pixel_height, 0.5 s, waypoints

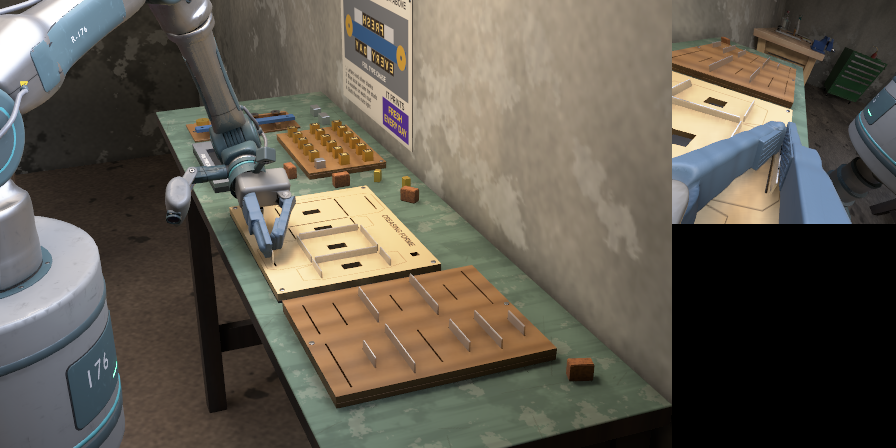R -123 622 1275, 27 39 -88, -95 -3 -31, 1. Base. Camera 651, -1 42 91, 100 3 0

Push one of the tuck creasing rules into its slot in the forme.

R272246026500500500499 B500500500
